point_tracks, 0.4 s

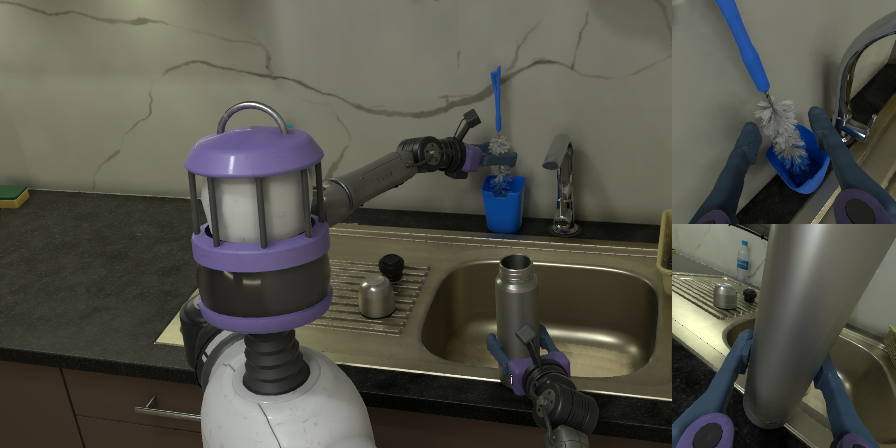R 292 187 1604, -16 -38 91, 98 -18 9, 65. L 322 -139 1998, 79 -5 61, 59 33 -73, 56. Camera 1900, -11 -87 -48
0: (542.5, 378.0, 1.494)
1: (491.2, 344.2, 1.600)
2: (541.9, 334.3, 1.608)
10: (452.9, 153.9, 1.925)
11: (509.6, 159.0, 1.970)
12: (482.5, 148.2, 2.026)

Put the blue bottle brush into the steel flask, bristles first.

0: (542.7, 377.8, 1.494)
1: (494.2, 343.7, 1.600)
2: (539.3, 334.8, 1.607)
10: (454.2, 148.7, 1.914)
11: (509.9, 154.2, 1.963)
12: (481.8, 144.2, 2.018)
